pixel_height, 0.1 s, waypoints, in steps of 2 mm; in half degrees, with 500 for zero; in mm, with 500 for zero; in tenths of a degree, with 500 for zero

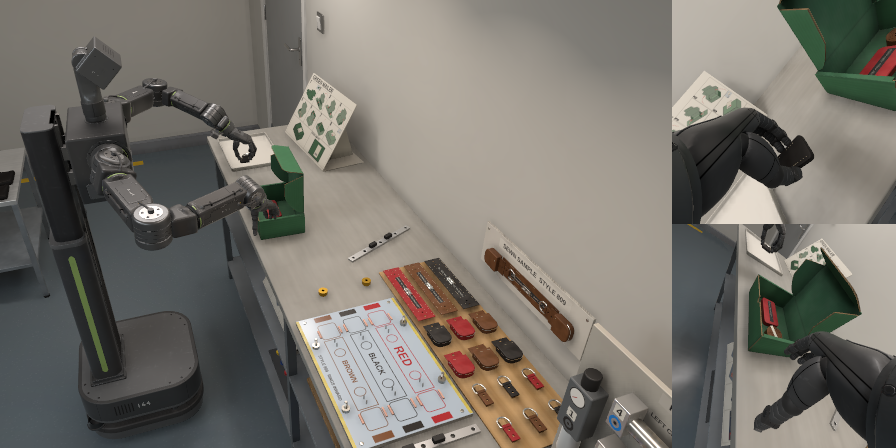R -226 997 1503, 0 100 0, 30 0 95, 81, tips 13 -10 103, 18 89 104, 4 90 105, -11 90 102, -24 88 86. L -340 1011 1989, 7 100 1, -100 7 -6, 29, tips 12 -15 105, 18 -57 105, 3 -56 105, -11 -53 102, -23 -52 92. Base. Camera 1947, 0 55 83, 100 -1 0

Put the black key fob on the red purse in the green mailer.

R261223475500500500499t500500500i500500500m499501500r500499500l500499500 L247161469500497501485t500487498i500507498m500505498r500500500l500500500 B500500500
